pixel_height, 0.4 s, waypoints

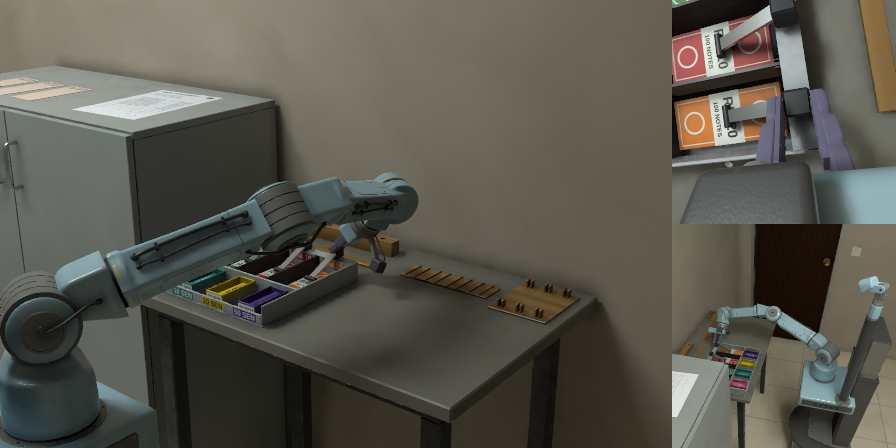R -5 649 1756, -57 68 46, 63 0 78, 20. Base. Camera 724, 0 32 95, 100 1 0

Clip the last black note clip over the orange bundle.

R335256051500500500480 B500500500
